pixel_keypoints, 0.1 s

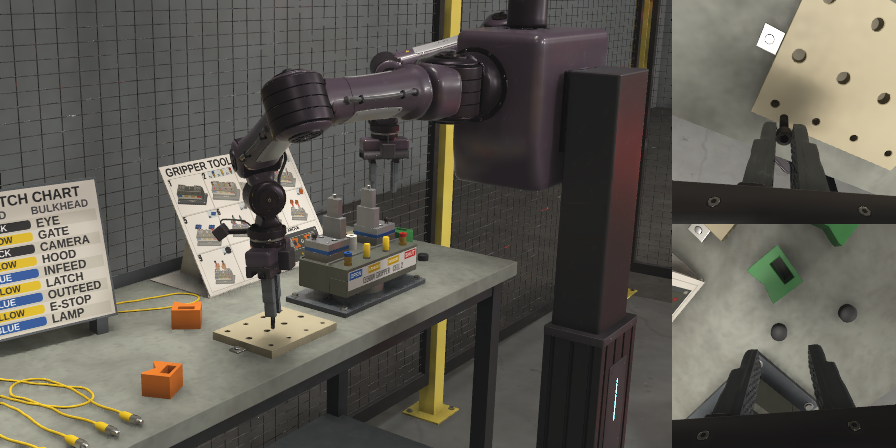R 114 -87 2262, -1 97 24, 98 -5 20, 38. L -115 153 1713, 6 97 23, 29 -24 93, 12. Base. Camera 657, 1 -97 -25

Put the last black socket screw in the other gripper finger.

R543372479535448477551446478 L438500510443592508442596514 B500500500
